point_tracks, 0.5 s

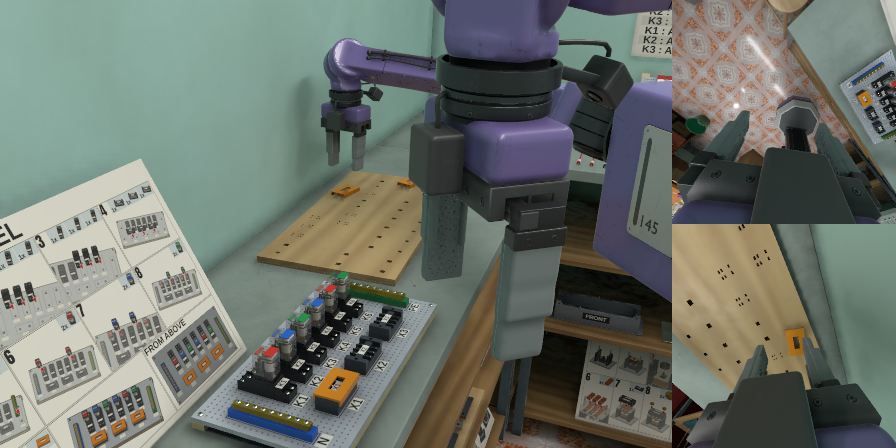R 21 -131 1472, 0 93 38, -81 -22 54, 51. L 91 46 452, -1 92 39, -28 -38 88, 94. Camera 549, 1 -92 -39
0: (344.9, 104.5, 1.426)
1: (358.7, 163.7, 1.452)
2: (331.1, 157.9, 1.491)
10: (492.7, 112.9, 0.405)
11: (438.6, 257.7, 0.502)
12: (520.8, 340.7, 0.402)

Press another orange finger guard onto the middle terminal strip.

0: (345.5, 122.5, 1.476)
1: (358.5, 179.3, 1.504)
2: (331.9, 172.9, 1.542)
10: (492.3, 113.2, 0.405)
11: (438.4, 258.0, 0.502)
12: (520.7, 341.0, 0.402)
